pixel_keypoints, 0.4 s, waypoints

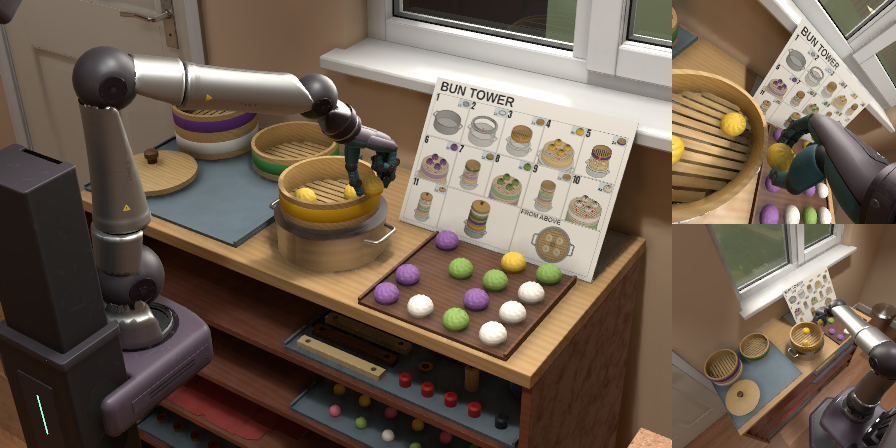R 66 -73 1797, 10 89 45, 79 -35 51, 37, tips 15 19 124, 24 72 125, 7 72 125, -10 41 59, -22 40 54. Base. Camera 1045, -5 -85 -52

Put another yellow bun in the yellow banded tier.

R498343514491437518513429508t500504500i500497500m500496500r500499501l500500500 B500500500
